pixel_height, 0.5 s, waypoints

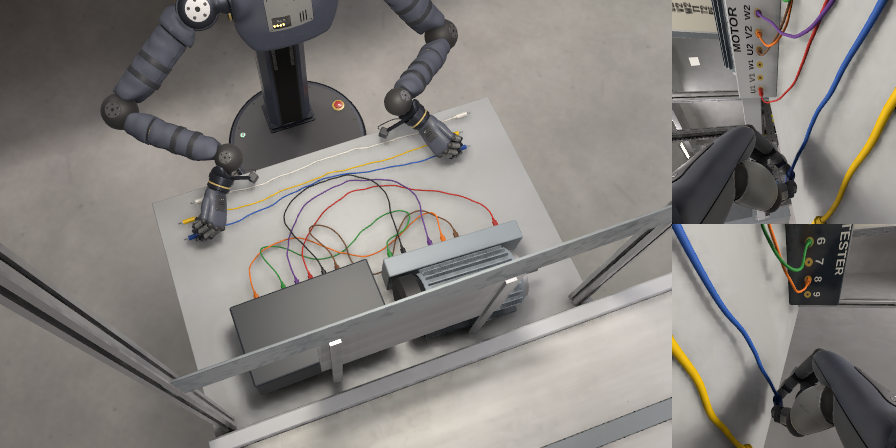R -386 1656 648, -70 64 -33, 34 -10 -93, 1, tips 14 34 125, 16 57 126, 6 44 67, -10 40 59, -21 40 54. L 307 1657 897, 75 64 16, -29 10 95, 1, tips 14 -35 125, 17 -58 126, 6 -44 68, -9 -40 60, -21 -40 54. Base. Camera 1688, -1 93 38, 100 2 0

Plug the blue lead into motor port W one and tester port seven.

R197233036500500500499t501506498i500494498m500500500r499502500l500500500 L456147036500500500499t501494498i500505498m500500500r499498500l499499500 B500500500
